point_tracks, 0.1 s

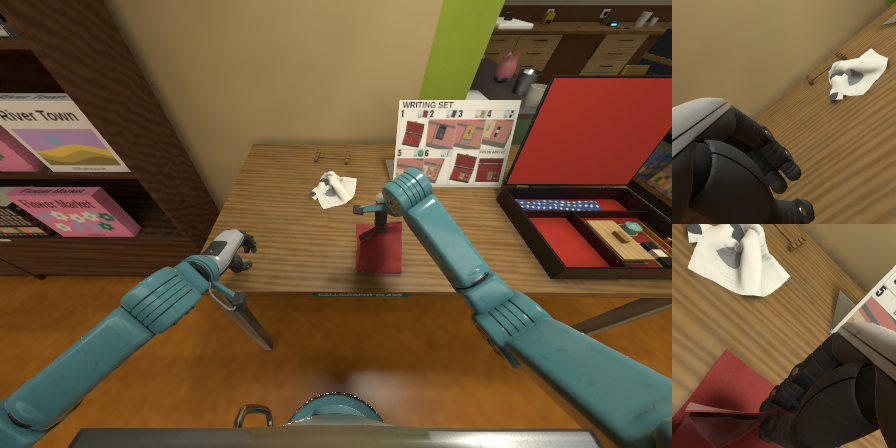R 122 5 623, -1 71 71, 9 -70 71, 0, tips 13 37 125, 21 49 125, 4 49 125. L -204 76 527, 9 36 93, -1 93 -36, 18, tips 15 -30 124, 21 -64 125, 4 -63 125. Base. Head 0 49. Camera 1363, 0 -66 -75
0: (386.2, 189.8, 0.538)
1: (378.9, 227.5, 0.616)
2: (378.6, 222.4, 0.630)
3: (0.013, 0.037, 0.125)
4: (0.021, 0.049, 0.125)
5: (0.004, 0.049, 0.125)
10: (219.0, 240.9, 0.415)
11: (247.0, 263.3, 0.520)
12: (249.4, 247.4, 0.534)
13: (0.015, -0.030, 0.124)
14: (0.021, -0.064, 0.125)
15: (0.004, -0.063, 0.125)
base: (0.000, 0.000, 0.000)
head: (0.001, 0.849)

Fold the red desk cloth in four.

0: (385.1, 187.9, 0.558)
1: (378.1, 226.3, 0.630)
2: (378.0, 221.7, 0.645)
3: (0.016, 0.051, 0.120)
4: (0.020, 0.040, 0.122)
5: (0.005, 0.046, 0.124)
10: (218.9, 240.9, 0.416)
11: (247.0, 263.5, 0.520)
12: (249.4, 247.4, 0.534)
